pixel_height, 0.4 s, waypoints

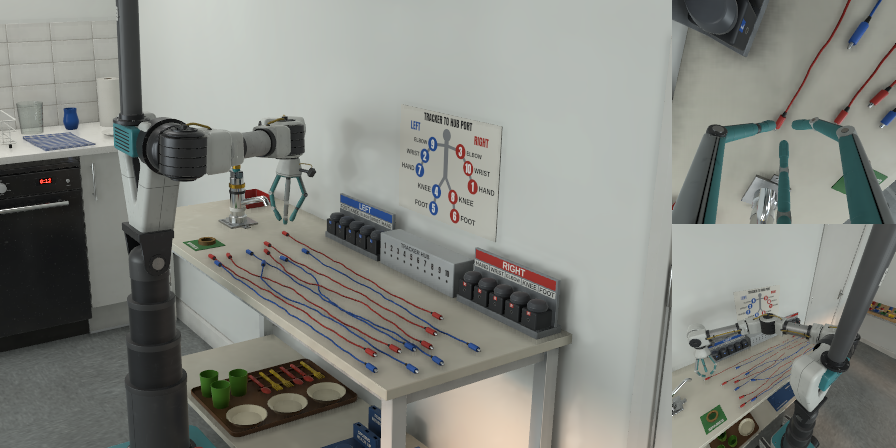R -159 777 2657, -9 99 5, -86 -5 -51, 29, tips 0 -21 199, 18 10 200, -18 10 200. Base. Camera 838, 0 29 96, 100 0 0

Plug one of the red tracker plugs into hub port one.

R285232013500500500501t500501500i499500500m501499500 B500500500
